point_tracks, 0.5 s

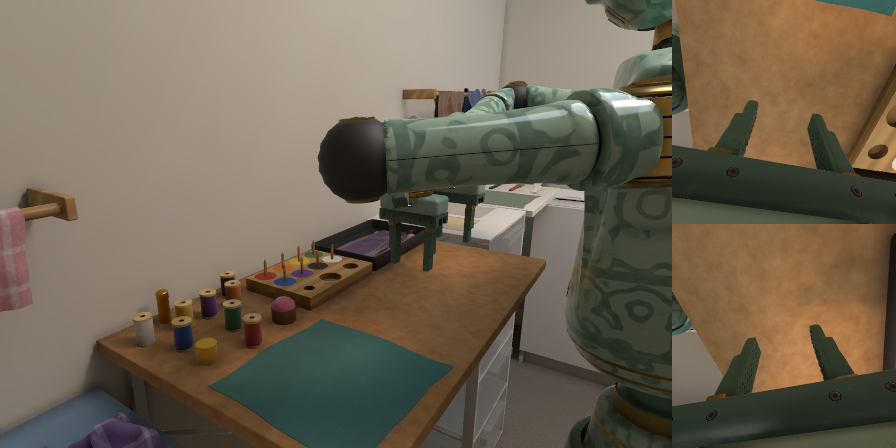R 251 21 957, 1 96 27, -80 -15 58, 53. L 136 65 802, 1 96 27, -79 -16 59, 54. Base. Camera 1238, -1 -96 -26
0: (455.1, 177.6, 0.925)
1: (468.1, 235.6, 0.935)
2: (435.7, 230.0, 0.978)
10: (412.8, 193.6, 0.769)
11: (392.6, 254.7, 0.823)
12: (429.2, 263.1, 0.780)
base: (0.000, 0.000, 0.000)

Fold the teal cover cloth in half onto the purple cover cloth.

0: (454.8, 177.6, 0.925)
1: (467.9, 235.7, 0.935)
2: (435.5, 230.0, 0.978)
10: (412.5, 193.8, 0.769)
11: (392.4, 254.8, 0.823)
12: (429.0, 263.2, 0.780)
base: (-0.002, 0.128, 0.001)
